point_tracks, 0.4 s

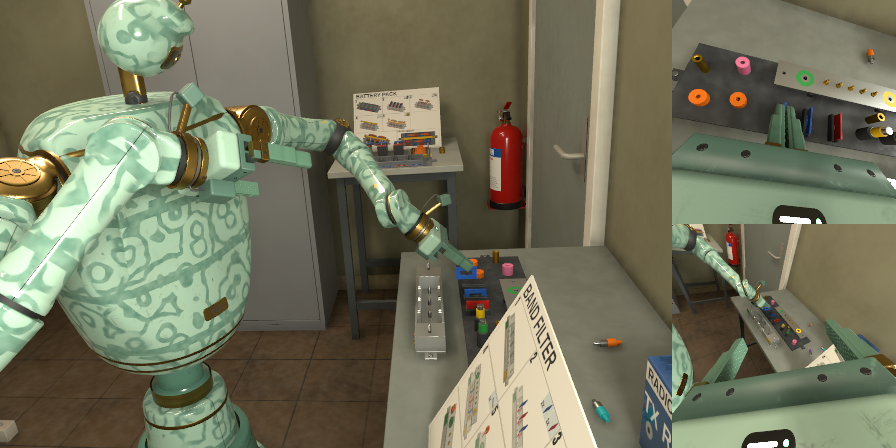R -85 -67 781, 73 6 68, 67 -27 -69, 110. L 294 91 1273, 80 60 10, -14 35 -93, 2. Camera 1469, -10 -94 -34
0: (195.8, 162.5, 0.699)
1: (247.2, 189.1, 0.826)
2: (303.4, 157.5, 0.736)
10: (424.0, 231.7, 1.261)
11: (465.9, 265.4, 1.263)
12: (465.2, 261.4, 1.283)

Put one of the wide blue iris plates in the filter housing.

0: (195.2, 162.6, 0.699)
1: (246.8, 189.2, 0.825)
2: (302.9, 157.6, 0.736)
10: (388.7, 232.7, 1.244)
11: (431.3, 266.7, 1.247)
12: (431.2, 263.0, 1.266)
